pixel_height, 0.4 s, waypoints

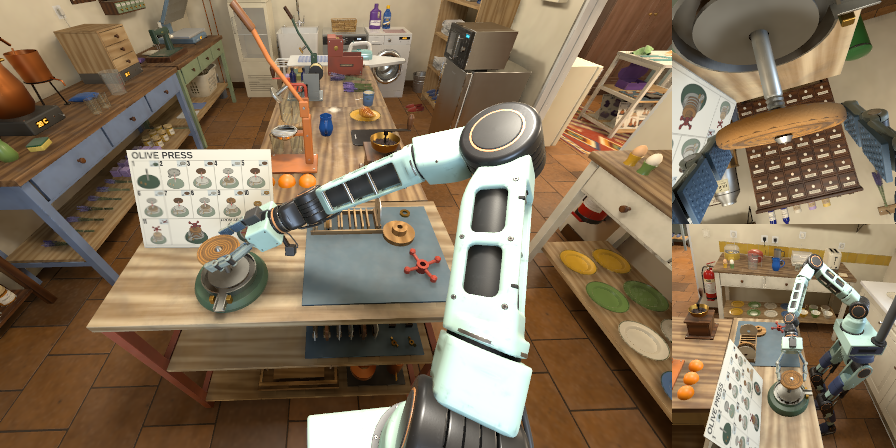R -291 511 440, -87 49 -1, 1 -1 -100, 100. Base. Camera 656, 0 70 72, 100 0 0

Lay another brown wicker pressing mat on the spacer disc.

R225261090500500500490 B500500500
